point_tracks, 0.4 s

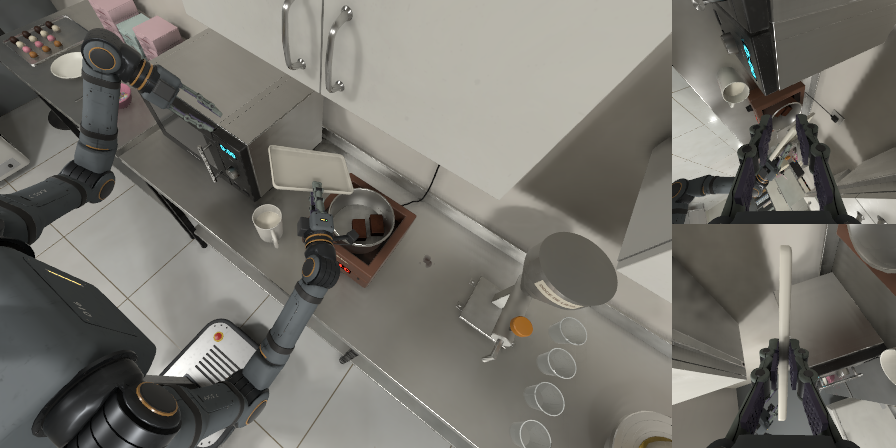R -52 -85 791, -9 -82 57, -36 56 75, 10. L -316 -265 772, 61 32 73, 57 -82 -11, 30. Camera 1860, 7 -46 -89
0: (317.2, 228.5, 0.722)
1: (316.6, 185.9, 0.779)
2: (312.9, 193.5, 0.802)
10: (159.7, 86.0, 0.685)
11: (213.9, 108.3, 0.769)
12: (203.4, 125.4, 0.775)

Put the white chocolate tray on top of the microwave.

0: (308.1, 221.9, 0.723)
1: (304.5, 181.3, 0.783)
2: (304.8, 186.7, 0.800)
10: (205.3, 92.7, 0.708)
11: (251.1, 112.0, 0.800)
12: (246.6, 129.0, 0.788)
